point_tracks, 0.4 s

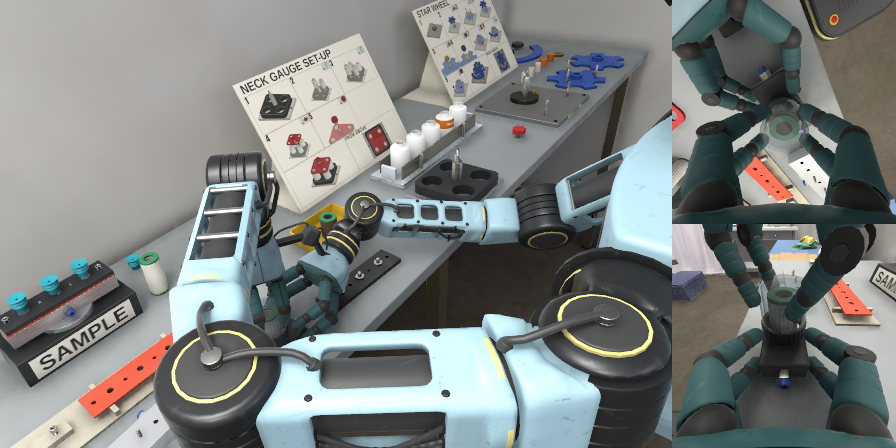R -74 150 811, -55 74 -39, -79 -29 55, 41, tips 19 -29 131, 19 29 131, -19 33 131, -19 -33 131. L -101 127 760, 8 82 56, 34 51 -79, 29, tips 19 22 130, 19 -22 130, -19 -25 130, -19 26 130. Base. Camera 608, -9 -82 -56
0: (329.7, 260.4, 0.859)
1: (302.3, 327.3, 0.795)
2: (273.3, 311.9, 0.828)
3: (0.019, -0.029, 0.131)
4: (0.019, 0.029, 0.131)
5: (-0.019, 0.033, 0.131)
6: (-0.019, -0.033, 0.131)
10: (252.0, 244.4, 0.693)
11: (270.2, 321.1, 0.741)
12: (262.4, 299.8, 0.779)
13: (0.019, 0.022, 0.130)
14: (0.019, -0.022, 0.130)
15: (-0.019, -0.025, 0.130)
16: (-0.019, 0.026, 0.130)
base: (0.000, 0.000, 0.000)

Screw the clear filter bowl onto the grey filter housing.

0: (329.5, 260.4, 0.859)
1: (302.1, 327.3, 0.795)
2: (273.0, 311.9, 0.828)
5: (-0.019, -0.009, 0.115)
6: (-0.019, 0.009, 0.115)
10: (251.8, 244.7, 0.694)
11: (277.1, 325.4, 0.734)
12: (255.6, 297.1, 0.788)
13: (0.019, 0.037, 0.131)
14: (0.019, -0.036, 0.131)
15: (-0.019, -0.037, 0.131)
16: (-0.019, 0.038, 0.131)
